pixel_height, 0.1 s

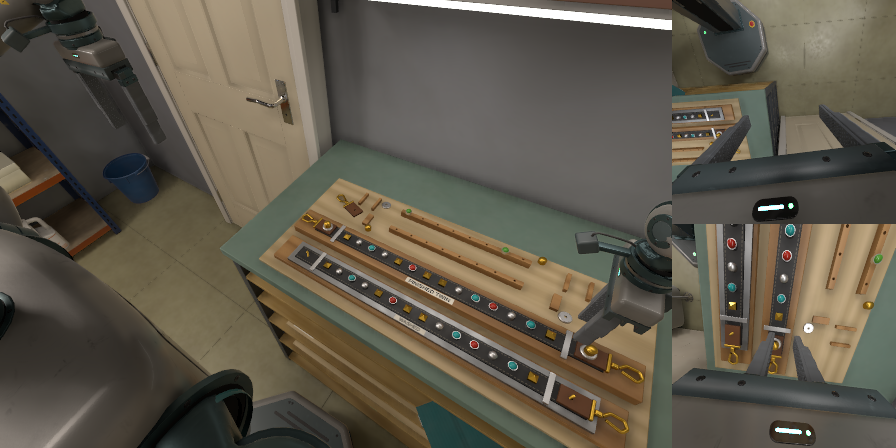R 393 578 245, -1 100 -1, 58 1 82, 35. L -440 332 593, 0 100 0, -86 0 51, 128. Base. Camera 666, -6 74 67, 100 8 0

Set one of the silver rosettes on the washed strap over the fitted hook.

R580305075500500499500 L135127334500500500500 B500500500
